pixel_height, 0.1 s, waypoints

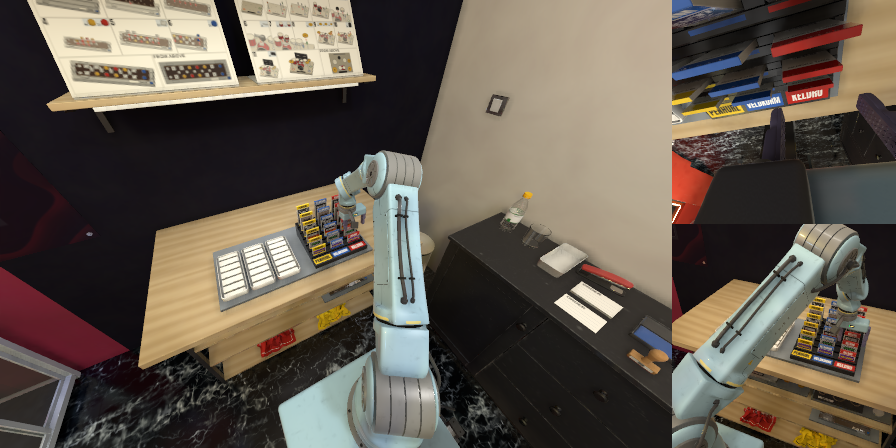R 44 613 693, 1 100 0, 89 -1 46, 72. Base. Camera 739, 0 65 76, 100 0 0

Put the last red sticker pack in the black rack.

R345211200501500500499 B500500500
